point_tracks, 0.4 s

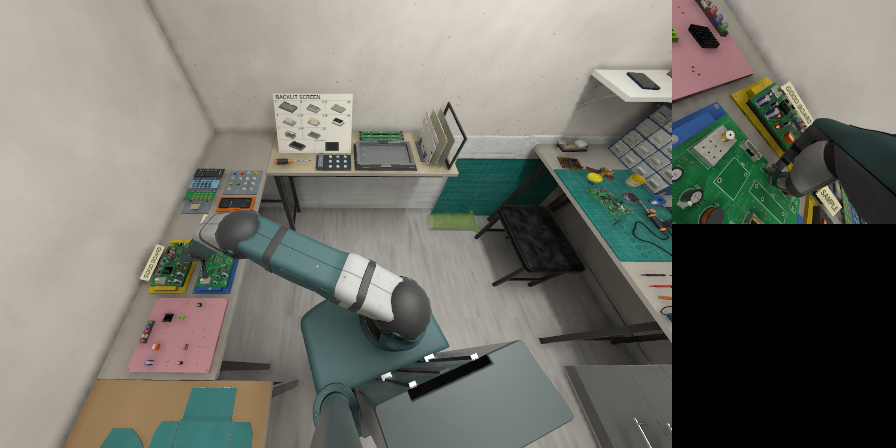R -536 144 906, 1 30 95, -100 -4 3, 0, tips 15 37 124, 16 55 126, 6 44 68. Base. Camera 1684, 0 -54 -84
0: (182.9, 253.6, 0.791)
1: (204.8, 258.7, 0.905)
2: (200.0, 258.5, 0.906)
3: (0.015, 0.037, 0.124)
4: (0.016, 0.055, 0.126)
5: (0.006, 0.044, 0.068)
base: (0.000, 0.000, 0.000)

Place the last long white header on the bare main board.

0: (183.4, 254.0, 0.793)
1: (205.3, 259.1, 0.907)
2: (200.4, 258.8, 0.907)
3: (0.015, 0.040, 0.123)
4: (0.017, 0.051, 0.125)
